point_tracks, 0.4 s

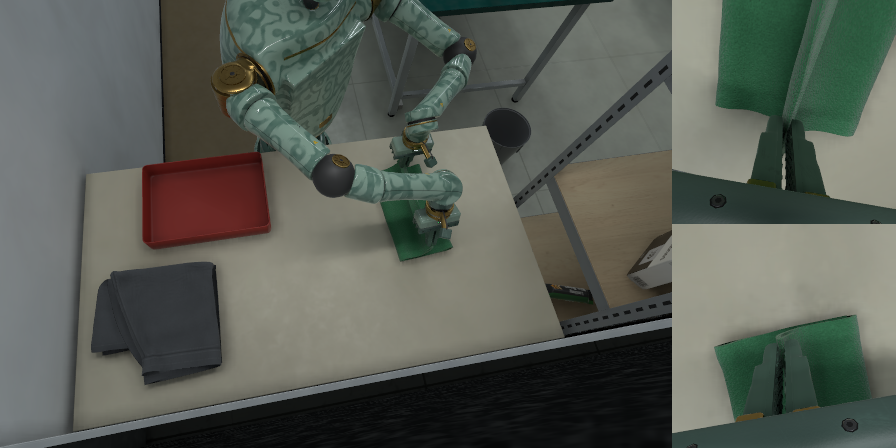R 266 47 1133, 3 65 76, -97 21 -15, 5. L 208 -186 1228, -5 37 93, -97 21 -14, 5. Base. Camera 1136, 6 -37 -93
0: (437.0, 210.7, 1.042)
1: (434.2, 238.7, 1.135)
2: (425.9, 240.6, 1.131)
10: (412.5, 139.5, 1.116)
11: (399.5, 162.5, 1.226)
12: (407.3, 160.9, 1.229)
base: (0.000, 0.000, 0.000)

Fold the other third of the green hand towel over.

0: (440.1, 213.8, 1.072)
1: (437.3, 240.9, 1.164)
2: (429.1, 242.8, 1.161)
10: (416.0, 144.1, 1.146)
11: (403.0, 166.3, 1.255)
12: (410.7, 164.7, 1.259)
